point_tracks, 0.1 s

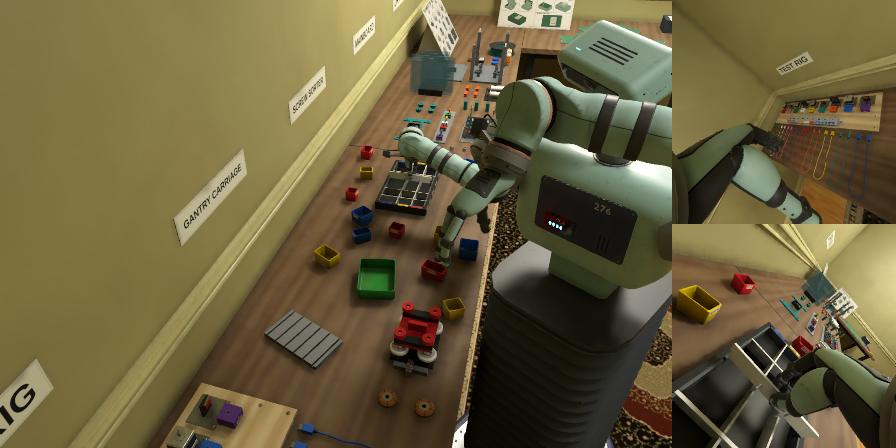R 255 -165 1768, 5 80 59, 32 -58 75, 0, tips 13 33 104, 20 45 105, 5 44 105. L 184 26 746, 5 81 59, 75 -42 51, 81, tips 13 10 103, 18 -89 104, 3 -90 105. Base. Camera 985, -4 -80 -59
0: (411.5, 142.6, 1.697)
1: (409.5, 175.8, 1.761)
2: (410.7, 172.8, 1.776)
3: (0.013, 0.033, 0.104)
4: (0.020, 0.045, 0.105)
5: (0.005, 0.044, 0.105)
10: (472.2, 168.4, 0.675)
11: (484.9, 226.3, 0.771)
12: (440.5, 256.9, 0.721)
13: (0.013, 0.010, 0.103)
14: (0.018, -0.089, 0.104)
15: (0.003, -0.090, 0.105)
base: (0.000, 0.000, 0.000)

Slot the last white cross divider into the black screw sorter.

0: (411.6, 143.0, 1.696)
1: (409.7, 176.0, 1.761)
2: (410.9, 173.0, 1.776)
3: (0.013, 0.044, 0.100)
4: (0.019, 0.041, 0.103)
5: (0.005, 0.038, 0.102)
10: (472.2, 168.3, 0.675)
11: (484.9, 226.1, 0.771)
12: (440.5, 256.9, 0.721)
